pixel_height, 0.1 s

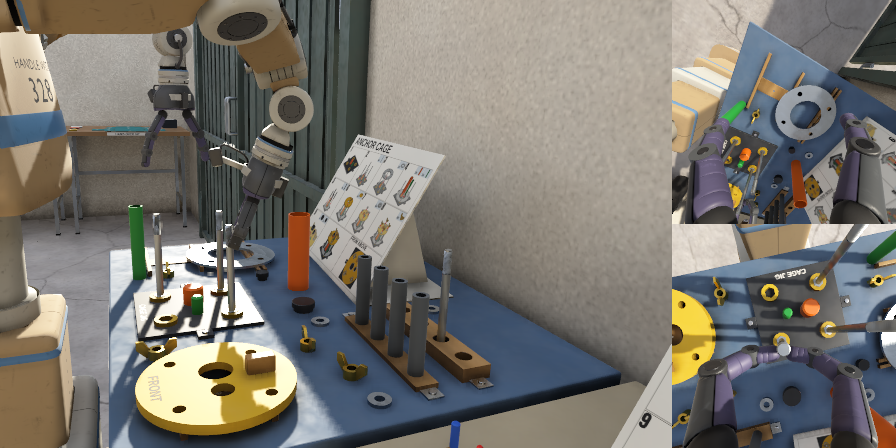R -157 245 820, -39 92 -2, -12 -2 99, 5, tips 0 -13 130, 0 10 131. L -330 146 1129, 0 100 0, 61 0 79, 126, tips 0 75 146, 0 -74 147. Base. Camera 367, 1 24 97, 100 -3 0

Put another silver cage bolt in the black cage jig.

R231245123500500500508t500495500i500505500 L176156221 B500500500
